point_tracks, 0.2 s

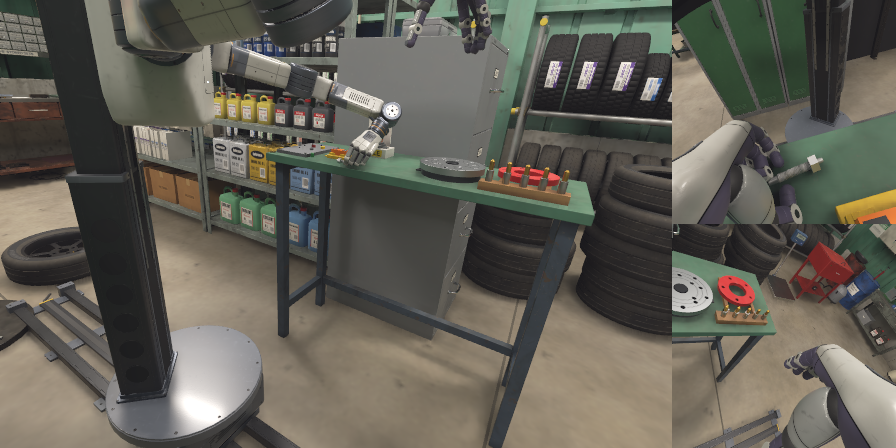R 186 -319 598, -5 93 38, 97 -4 23, 96, tips 15 -12 123, 21 106 124, 4 106 125, -13 107 122, -28 104 102. L 43 -201 1172, -43 75 50, 44 -31 84, 11, tips 17 -28 106, 18 -65 107, 7 -43 74, -10 -41 66, -21 -39 60. Base. Camera 1129, 5 -93 -38
0: (453.3, -41.0, 0.553)
1: (410.4, 39.2, 0.585)
2: (469.9, 44.7, 0.611)
3: (0.015, -0.012, 0.123)
4: (0.021, 0.106, 0.124)
5: (0.004, 0.106, 0.125)
6: (-0.013, 0.107, 0.122)
7: (-0.028, 0.104, 0.102)
10: (363.9, 134.0, 1.112)
11: (349.4, 164.0, 1.185)
12: (345.7, 165.5, 1.159)
13: (0.017, -0.028, 0.106)
14: (0.018, -0.065, 0.107)
15: (0.007, -0.043, 0.074)
16: (-0.010, -0.041, 0.066)
17: (-0.021, -0.039, 0.060)
base: (0.000, 0.000, 0.000)

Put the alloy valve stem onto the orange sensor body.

0: (453.3, -40.9, 0.553)
1: (410.3, 39.2, 0.585)
2: (469.9, 44.7, 0.612)
10: (363.9, 134.0, 1.112)
11: (349.2, 164.0, 1.184)
12: (346.0, 165.4, 1.161)
13: (0.017, -0.033, 0.106)
14: (0.018, -0.061, 0.107)
15: (0.006, -0.043, 0.073)
16: (-0.010, -0.041, 0.065)
17: (-0.021, -0.039, 0.059)
